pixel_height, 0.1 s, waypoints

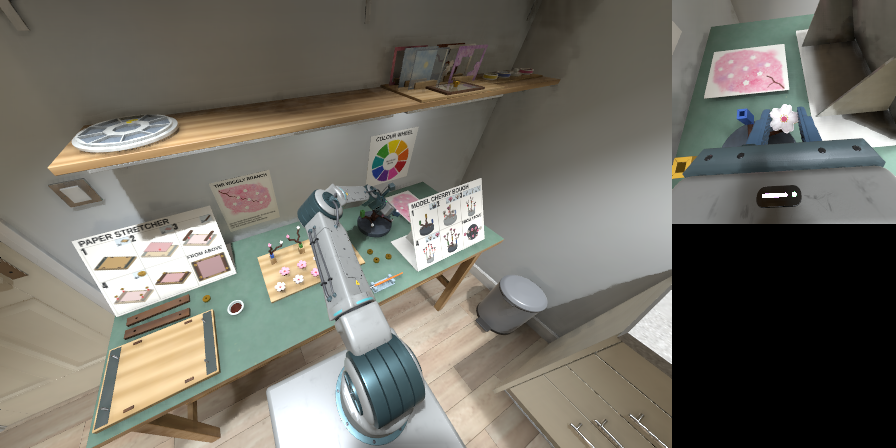R 274 681 804, 68 65 33, 43 0 -90, 37. Camera 811, 0 69 73, 100 0 0

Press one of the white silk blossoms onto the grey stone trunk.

R393211126500499500463
